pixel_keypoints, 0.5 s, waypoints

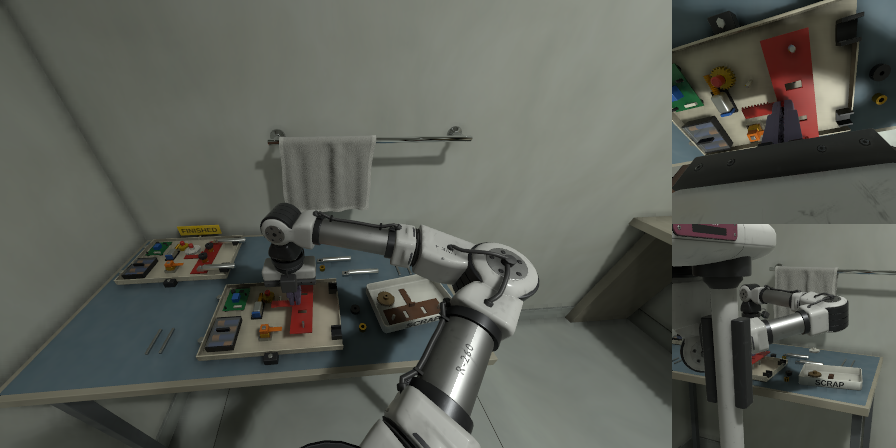R -101 185 554, 0 83 56, 100 -4 5, 3. Base. Camera 520, 0 -83 -56

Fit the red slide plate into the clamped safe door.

R454560510456612509462612509 B500500500
